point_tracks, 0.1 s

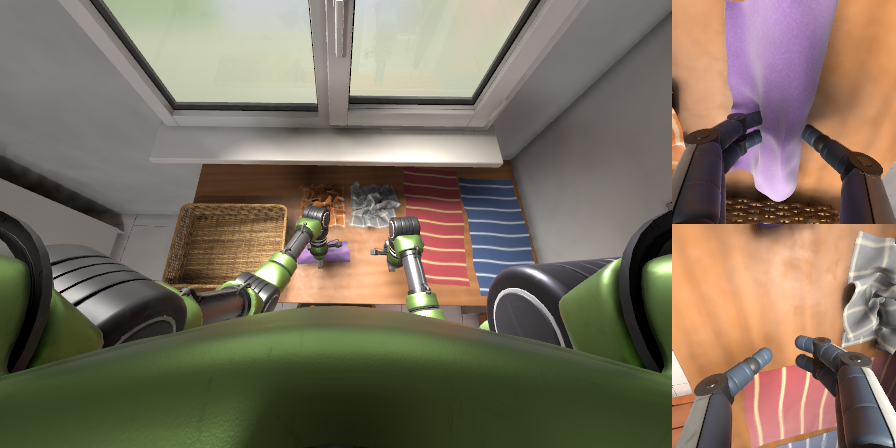R 200 119 947, 0 15 99, 0 -99 15, 24, tips 0 -21 146, 12 20 147, -12 20 147. L -61 126 1018, 0 37 93, 5 93 -37, 38, tips 0 26 144, 12 -29 146, -12 -29 146. Base. Head 0 69. Camera 1027, 0 -36 -93
0: (395.5, 253.4, 0.829)
1: (388.2, 260.5, 0.944)
2: (387.8, 248.6, 0.951)
3: (0.000, -0.021, 0.146)
4: (0.012, 0.020, 0.147)
5: (-0.012, 0.020, 0.147)
10: (318.0, 245.8, 0.907)
11: (320.1, 261.3, 1.007)
12: (319.6, 247.3, 1.029)
13: (0.000, 0.026, 0.144)
14: (0.012, -0.029, 0.146)
15: (-0.012, -0.029, 0.146)
base: (0.000, 0.000, 0.000)
head: (-0.001, 1.200)

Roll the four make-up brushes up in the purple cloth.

0: (395.5, 253.5, 0.829)
1: (388.2, 260.6, 0.944)
2: (387.8, 248.6, 0.951)
5: (-0.012, 0.020, 0.146)
10: (318.1, 245.7, 0.891)
11: (320.6, 259.6, 0.994)
12: (319.2, 249.1, 1.010)
13: (0.000, 0.001, 0.135)
14: (0.012, -0.007, 0.140)
15: (-0.012, -0.008, 0.141)
